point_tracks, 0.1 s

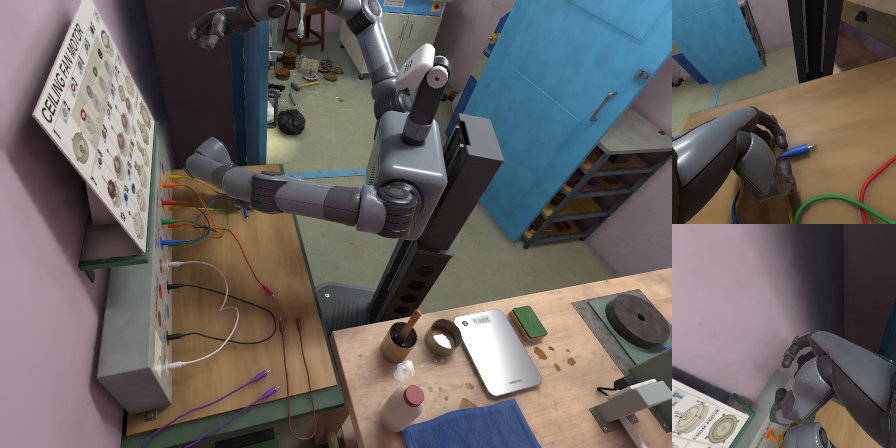R -348 -446 926, -64 77 -5, -63 -48 61, 18, tips 17 23 107, 26 70 109, 6 44 75, -13 40 66. L -308 -48 1243, -17 88 43, -83 11 -55, 9, tips 18 -28 107, 25 -62 109, 6 -44 75, -13 -40 66. Base. Camera 951, 16 -66 -74
0: (226.9, 8.7, 0.932)
1: (198.8, 45.9, 0.914)
2: (192.8, 43.1, 0.938)
3: (0.017, 0.023, 0.107)
4: (0.026, 0.070, 0.109)
5: (0.006, 0.044, 0.075)
6: (-0.013, 0.040, 0.066)
10: (245.6, 174.9, 1.191)
11: (239.0, 208.9, 1.235)
12: (247.2, 208.2, 1.251)
13: (0.018, -0.028, 0.107)
14: (0.025, -0.062, 0.109)
15: (0.006, -0.044, 0.075)
16: (-0.013, -0.040, 0.066)
base: (0.000, 0.000, 0.000)

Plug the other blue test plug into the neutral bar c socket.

0: (227.1, 8.7, 0.932)
1: (198.9, 45.8, 0.915)
2: (192.9, 43.0, 0.938)
3: (0.018, 0.023, 0.108)
6: (-0.013, 0.040, 0.067)
10: (245.8, 176.1, 1.195)
11: (240.0, 209.9, 1.241)
12: (246.7, 209.3, 1.254)
13: (0.018, -0.031, 0.107)
14: (0.025, -0.057, 0.109)
